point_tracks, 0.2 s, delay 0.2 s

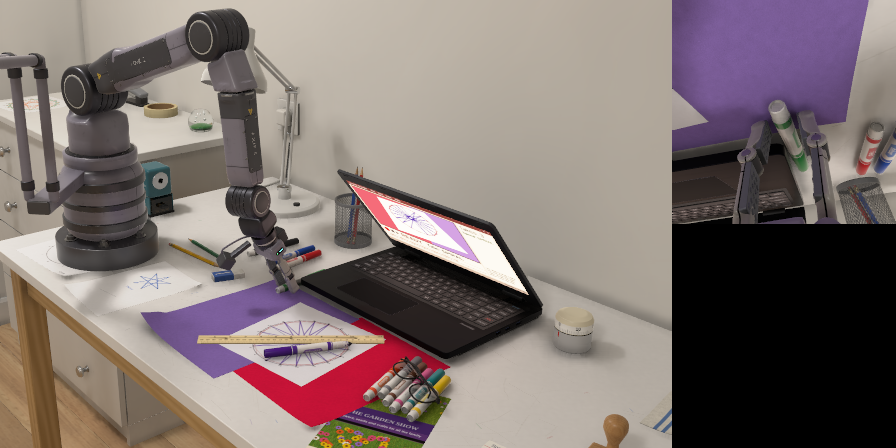R -94 108 1581, 29 74 60, -71 -25 65, 24. Camera 1432, 2 -94 -35
0: (262.7, 233.6, 1.509)
1: (292.7, 284.3, 1.567)
2: (276.8, 277.4, 1.596)

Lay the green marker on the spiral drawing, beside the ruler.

0: (262.7, 233.6, 1.509)
1: (288.3, 282.4, 1.575)
2: (281.1, 279.3, 1.588)
